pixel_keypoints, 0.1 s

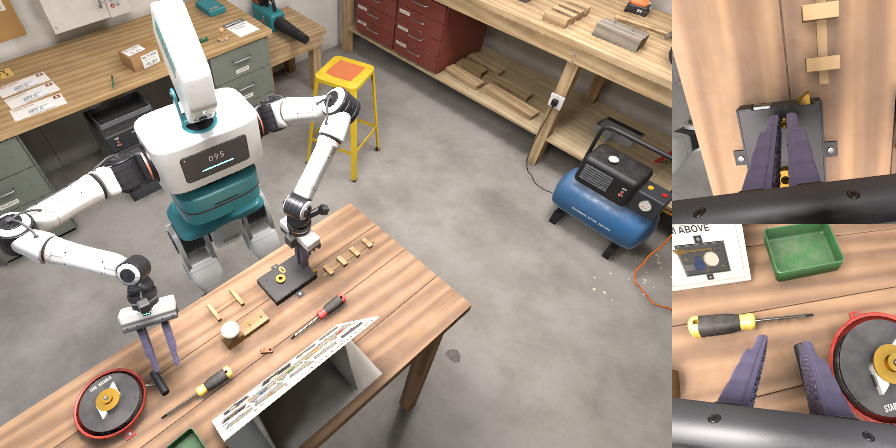R -432 353 1165, 19 94 28, -94 26 -23, 39. L -103 118 1428, 0 64 77, 68 57 -47, 8. Base. Camera 2103, 0 -64 -77

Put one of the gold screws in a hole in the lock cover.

R316643500 L463521499468559501464553498 B500500500
